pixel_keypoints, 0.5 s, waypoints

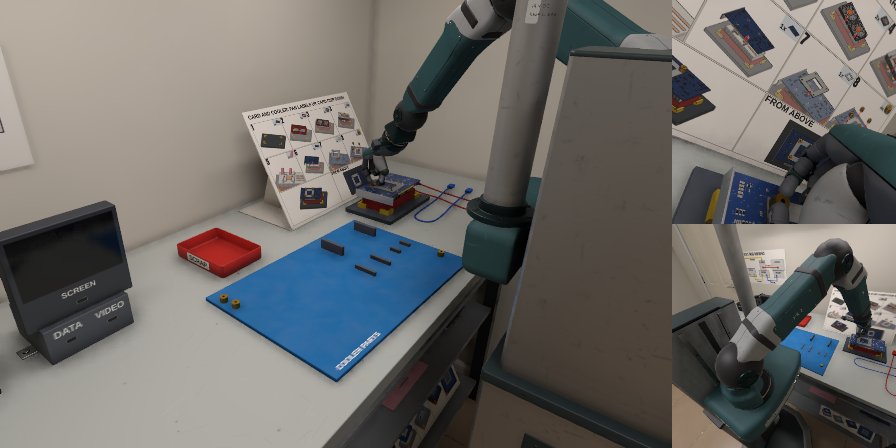R 100 -103 1179, -2 90 43, -47 -39 79, 2, tips 18 34 106, 19 58 109, 7 44 70. Base. Camera 478, 2 -90 -43

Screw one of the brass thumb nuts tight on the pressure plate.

R539375500539444497533439503t490500500i510501499m500500499 B500500500
